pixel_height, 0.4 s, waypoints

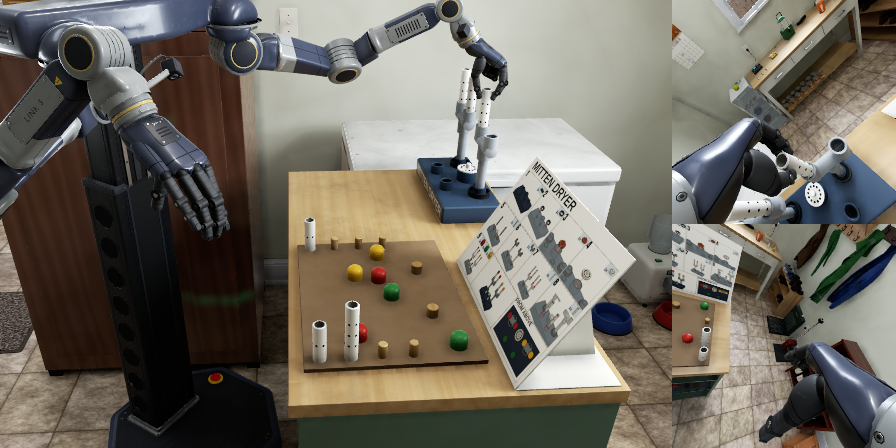R -201 386 733, 0 100 0, 86 0 -52, 96, tips 15 -12 123, 21 106 124, 4 106 125, -13 107 122, -28 104 102. L 388 440 1500, 0 100 0, -100 0 9, 17, tips 15 -29 124, 24 -61 125, 6 -61 125, -10 -43 56, -22 -42 51. Base. Camera 756, 0 48 88, 100 -1 0

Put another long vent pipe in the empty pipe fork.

R186213370500500500500 L486093316501500501502t500502500i500498500m500498500r500500500l501501500 B500501500
